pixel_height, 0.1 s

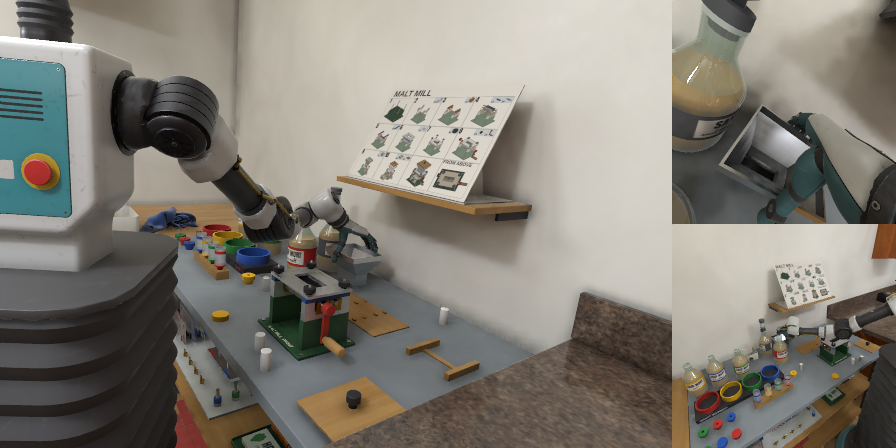R 88 382 1282, 13 99 9, 81 -16 56, 96, tips 15 -26 115, 21 115 118, 4 112 123, -13 113 119, -28 100 105. Base. Camera 471, 2 22 98, 100 -8 0

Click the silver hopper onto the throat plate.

R353255088500499500499t500515506i500494502m500498500r500498500l500507496 B500500500
